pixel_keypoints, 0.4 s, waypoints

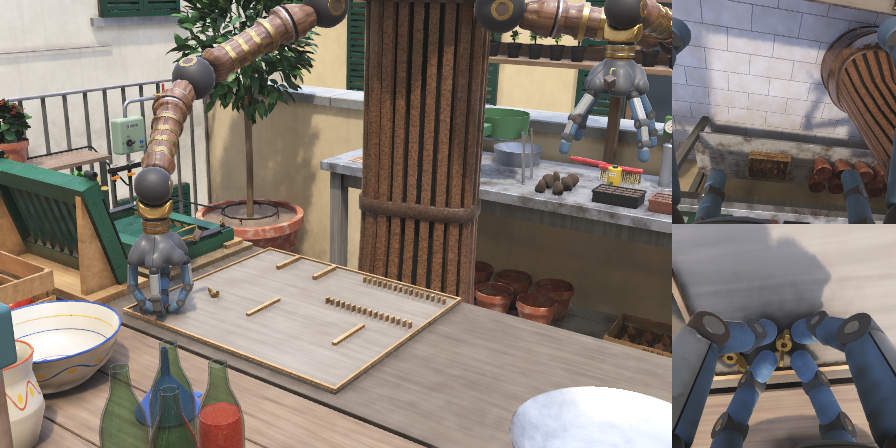R -394 186 1686, -1 95 31, 5 31 -95, 26, tips 0 -23 179, 23 0 179, 0 23 179, -23 0 179. L 590 -174 1607, -1 95 31, -95 9 -29, 195, tips 0 110 179, 110 0 179, 0 -110 179, -110 0 179. Base. Camera 728, 1 -95 -31

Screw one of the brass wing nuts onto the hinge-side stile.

R323548501328616498325627502t500503500i498500500m500497500r503500500 L777296500726382501811375500 B500500500
